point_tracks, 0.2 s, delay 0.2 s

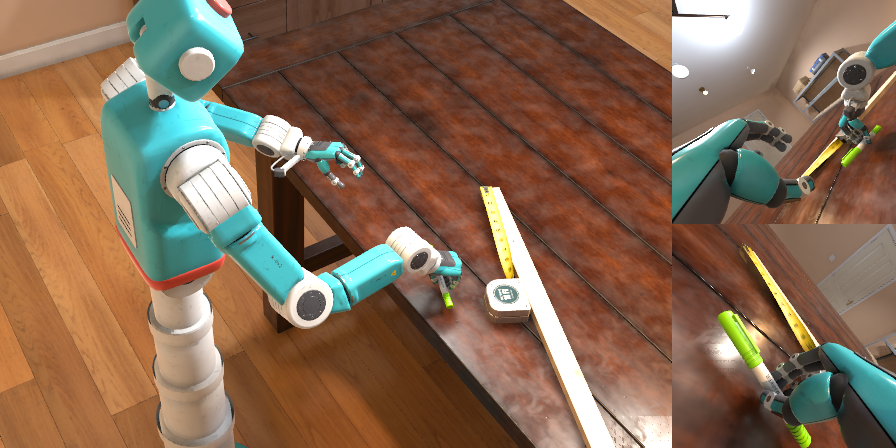R 192 96 1580, 3 60 80, 93 -31 20, 8, tips 10 18 82, 13 37 82, 3 35 83, -8 33 81, -18 31 73. L 24 -82 1590, 63 75 21, -70 41 59, 34, tips 10 -9 82, 15 -53 83, 4 -53 83, -6 -26 44, -14 -26 39. Camera 1199, 2 -71 -70
0: (446.9, 237.2, 1.484)
1: (434.8, 279.0, 1.577)
2: (449.0, 273.8, 1.583)
3: (0.010, 0.018, 0.082)
4: (0.013, 0.037, 0.082)
5: (0.003, 0.035, 0.083)
6: (-0.008, 0.033, 0.081)
7: (-0.018, 0.031, 0.073)
10: (306.0, 126.5, 1.564)
11: (337.6, 184.4, 1.606)
12: (358.7, 171.1, 1.574)
13: (0.010, -0.009, 0.082)
14: (0.015, -0.053, 0.083)
15: (0.004, -0.053, 0.083)
16: (-0.006, -0.026, 0.044)
17: (-0.014, -0.026, 0.039)

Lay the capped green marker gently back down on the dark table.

0: (446.3, 239.5, 1.501)
1: (438.6, 285.2, 1.587)
2: (448.5, 281.6, 1.591)
3: (0.009, 0.026, 0.080)
4: (0.013, 0.034, 0.081)
5: (0.003, 0.031, 0.082)
6: (-0.009, 0.031, 0.080)
10: (306.0, 126.5, 1.564)
11: (337.5, 184.4, 1.606)
12: (358.7, 171.1, 1.574)
14: (0.016, -0.054, 0.083)
